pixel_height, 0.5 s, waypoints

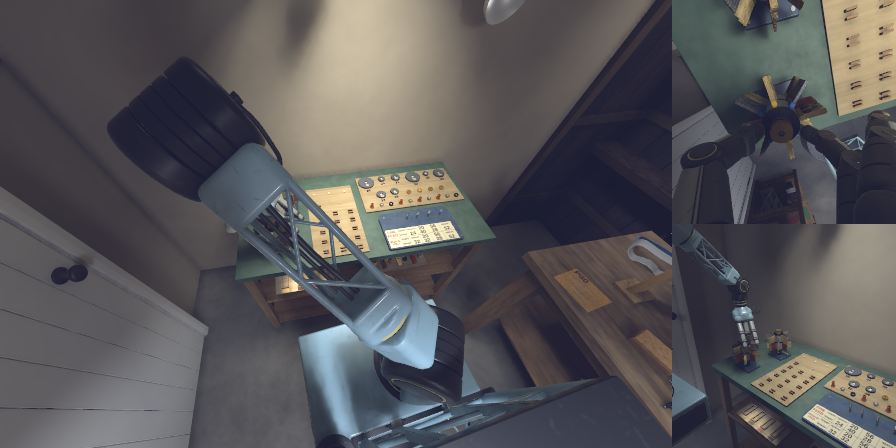R -250 727 584, 5 100 -1, 98 -5 -19, 48, tips 0 -38 176, 30 113 167, 0 32 178, -30 110 168. Camera 903, 0 79 62, 100 0 0

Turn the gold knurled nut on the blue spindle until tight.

R270220177500400500496t500504500i500508494m500499501r500514489
